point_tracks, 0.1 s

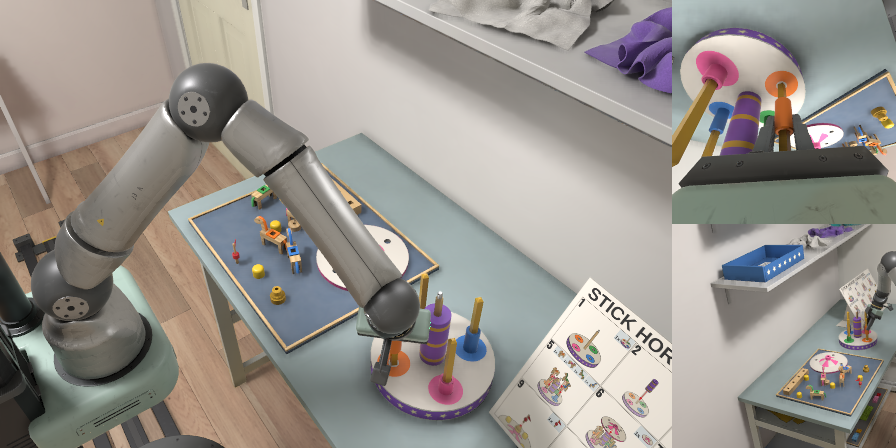R 102 190 1002, 12 35 93, -98 -10 16, 24. Camera 1708, -3 -75 -67
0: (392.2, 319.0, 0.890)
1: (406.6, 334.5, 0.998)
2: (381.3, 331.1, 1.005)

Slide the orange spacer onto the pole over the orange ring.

0: (391.5, 329.5, 0.908)
1: (399.2, 342.7, 1.017)
2: (387.6, 341.2, 1.021)
